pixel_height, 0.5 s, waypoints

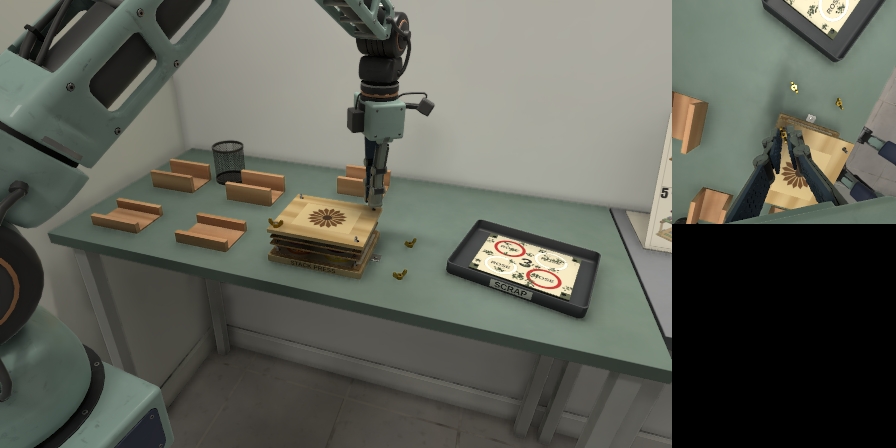R 75 376 752, 0 100 0, 28 0 -96, 11. Base. Camera 478, 1 51 86, 100 -1 0

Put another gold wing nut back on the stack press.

R372199090500523500489 B500500500
